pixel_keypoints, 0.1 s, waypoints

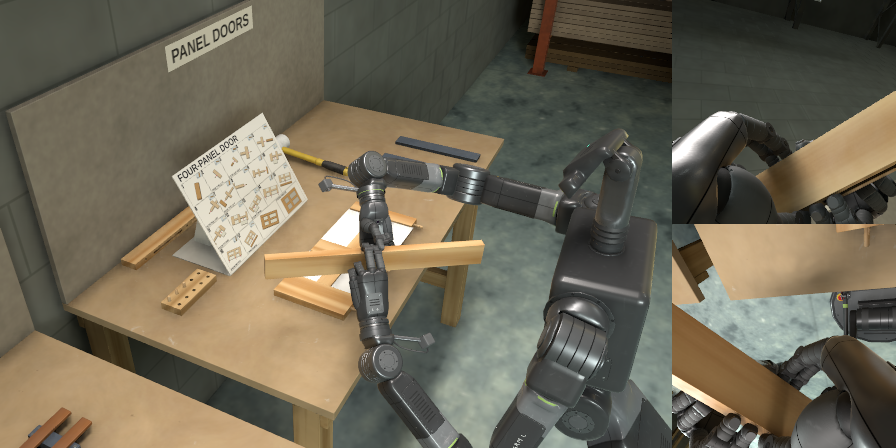R 91 72 1403, 21 56 -81, -5 83 56, 43, tips 15 17 124, 23 76 125, 6 75 125, -10 40 59, -21 40 54. L 67 77 1388, -18 -56 81, -1 82 57, 43, tips 16 -17 124, 24 -74 125, 7 -75 125, -10 -43 56, -22 -42 51. Base. Camera 1100, 1 -82 -57

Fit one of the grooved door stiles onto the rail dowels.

R528502501543535504540561498t503533491i498482496m499484495r500501498l500501498 L544608500530572501531533499t500503500i500498500m500499500r500500500l501502502 B500499500
